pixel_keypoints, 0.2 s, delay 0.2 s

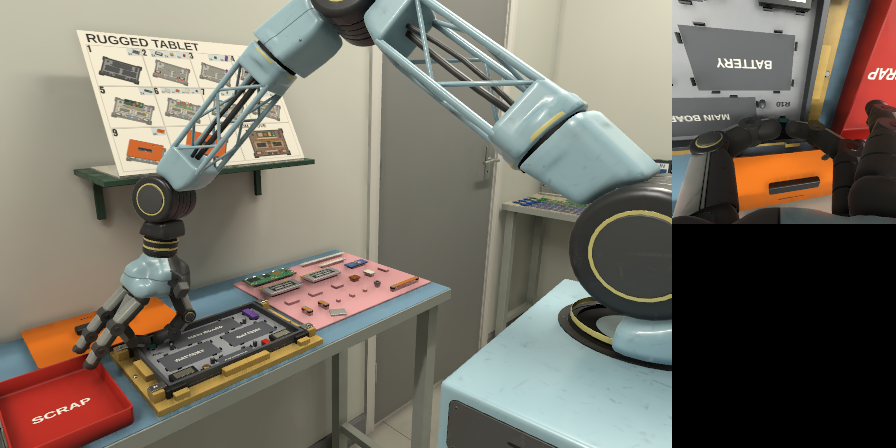R -346 223 853, -16 97 17, -72 0 -69, 5, tips 0 -16 158, 30 110 168, 0 12 160, -30 111 168. Base. Camera 461, 0 -97 -25

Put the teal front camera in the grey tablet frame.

R322586500320675498310678502i500500500r500501500 B500500500
